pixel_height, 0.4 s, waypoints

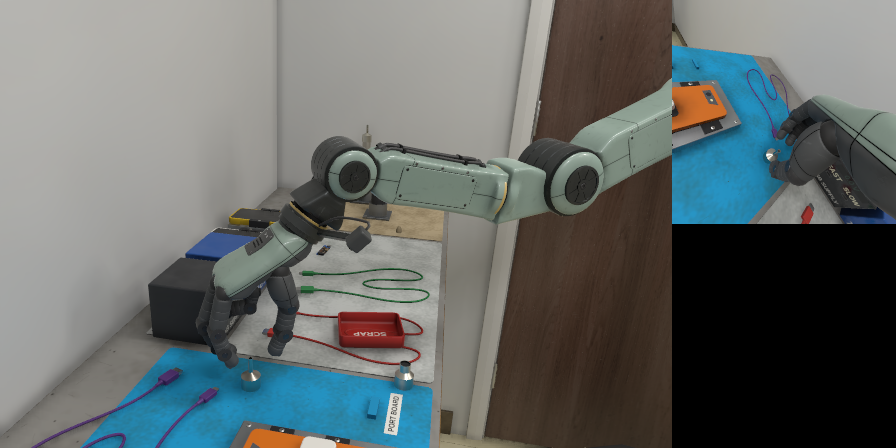R -95 400 606, 0 100 0, -96 0 -29, 39, tips 20 27 148, 31 85 150, 8 85 150, -14 48 79. Camera 461, 1 35 94, 100 -4 0

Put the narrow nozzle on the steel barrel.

R251371022500500500490t500505499i500497500m500497499r500500500
